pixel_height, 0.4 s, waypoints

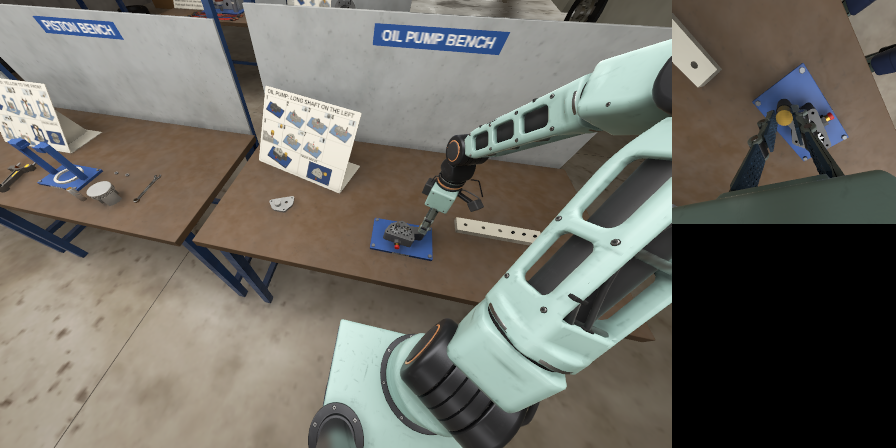R 287 584 411, 0 100 -1, -56 0 -83, 26. Base. Camera 671, 0 82 58, 100 0 0

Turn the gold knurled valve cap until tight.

R424223087500604500474 B500500500
